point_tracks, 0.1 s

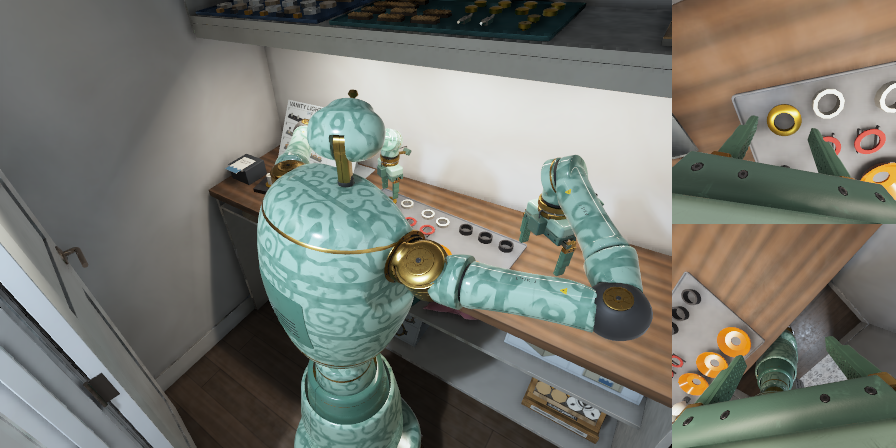R 476 67 931, 9 78 62, 28 57 -77, 110. L 206 -128 1522, 9 78 62, 38 55 -74, 70. Base. Camera 1772, -10 -77 -63
0: (552.7, 210.6, 0.857)
1: (522.2, 235.2, 0.981)
2: (560.1, 270.6, 0.881)
10: (389.0, 161.6, 1.448)
11: (395.1, 195.1, 1.489)
12: (383.6, 183.6, 1.556)
base: (0.000, 0.000, 0.000)

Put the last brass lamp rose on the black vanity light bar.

0: (552.4, 210.5, 0.856)
1: (521.9, 235.2, 0.980)
2: (559.8, 270.6, 0.880)
10: (388.7, 163.5, 1.453)
11: (395.0, 196.8, 1.494)
12: (383.5, 185.3, 1.561)
